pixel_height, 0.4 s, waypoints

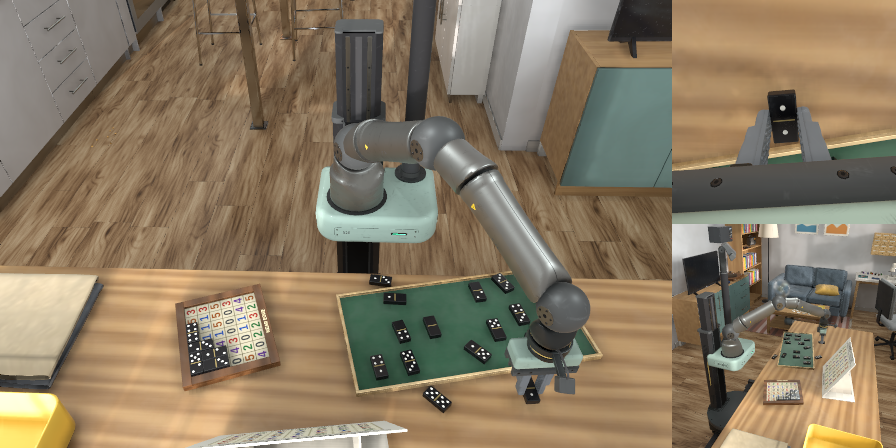R 332 860 514, 0 100 0, -100 0 -5, 24. Base. Camera 912, -2 66 75, 100 3 0

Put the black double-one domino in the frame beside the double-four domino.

R451366066500494500492 B500500500
